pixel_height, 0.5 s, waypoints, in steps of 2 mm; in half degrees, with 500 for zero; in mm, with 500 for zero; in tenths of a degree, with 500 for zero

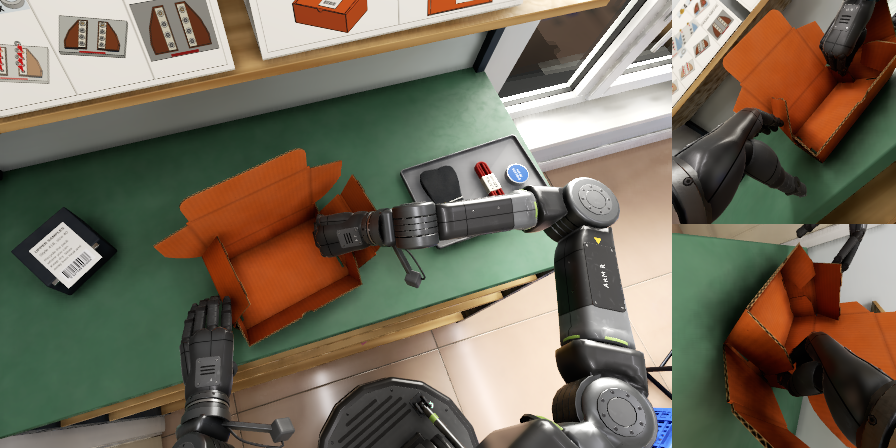R 2 755 302, -27 79 55, -91 -1 -42, 0, tips 11 43 123, 16 54 125, 6 45 63, -10 43 56, -22 42 51. L -169 716 96, -14 89 43, 7 44 -89, 96, tips 15 9 124, 20 -104 125, 4 -103 126, -12 -104 122, -28 -102 103. Base. Camera 1652, 3 92 39, 100 -3 0

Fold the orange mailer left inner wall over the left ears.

R326233440498500497500t508534481i507467481m500500501r500500500l500500501 L237331467497454504499t500501500i502500500m500499500r500499500l500499499 B500500500
